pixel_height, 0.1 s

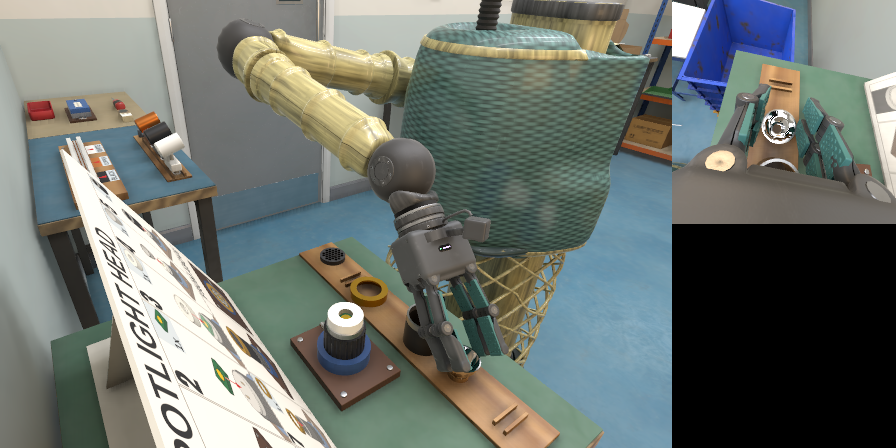R 166 363 340, 33 68 -66, -89 0 -45, 43. Camera 420, 2 51 86, 100 -3 0

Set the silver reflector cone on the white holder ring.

R468342064500500500499
